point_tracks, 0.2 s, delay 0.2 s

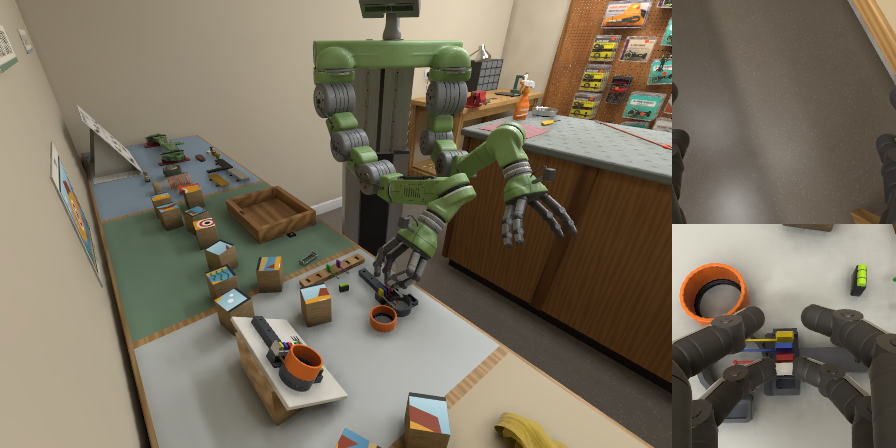R 121 127 765, -60 80 4, -52 -42 74, 22, tips 18 -19 147, 18 19 147, -18 12 144, -18 -12 144. L 476 29 765, 19 95 -24, -96 14 -23, 126, tips 18 74 147, 18 -74 147, -18 -74 147, -18 74 147. Base. Camera 1430, 0 -87 -50
0: (418.5, 236.6, 0.761)
1: (392.8, 282.6, 0.750)
2: (381.4, 272.7, 0.781)
3: (0.018, -0.019, 0.147)
4: (0.018, 0.019, 0.147)
5: (-0.018, 0.012, 0.144)
6: (-0.018, -0.012, 0.144)
10: (522.1, 187.8, 0.794)
11: (512.8, 240.1, 0.748)
12: (564.1, 230.9, 0.782)
13: (0.018, 0.074, 0.147)
14: (0.018, -0.074, 0.147)
15: (-0.018, -0.074, 0.147)
16: (-0.018, 0.074, 0.147)
base: (0.000, 0.000, 0.000)

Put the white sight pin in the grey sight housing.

0: (418.0, 240.0, 0.766)
1: (392.3, 285.6, 0.755)
2: (381.0, 275.6, 0.786)
5: (-0.018, -0.007, 0.136)
6: (-0.018, 0.007, 0.135)
10: (521.9, 187.7, 0.794)
11: (512.6, 239.9, 0.749)
12: (563.9, 230.8, 0.782)
